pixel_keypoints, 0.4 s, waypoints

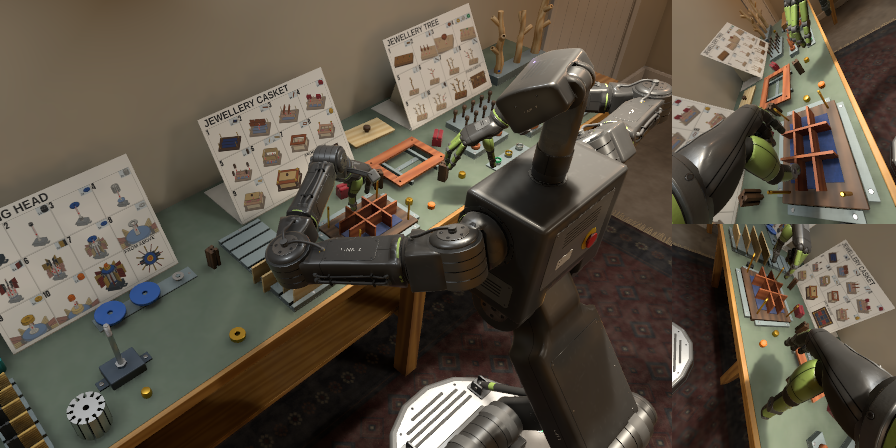R 365 -161 1669, 0 74 67, -100 2 -2, 96, tips 15 -12 123, 21 106 124, 4 106 125, -13 107 122, -28 104 102. L 63 -67 1583, 7 71 70, -48 64 -60, 36, tips 15 -11 124, 15 -82 126, 7 -44 74, -10 -40 66, -21 -39 59. Base. Camera 1125, -1 -75 -67

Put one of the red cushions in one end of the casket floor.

R640354500655409500612410500t500500500i500500500m500500500r500500500l500500500 L517363544518430537518407544t500501500i500500500m500500500r500500500l500500500 B500500500
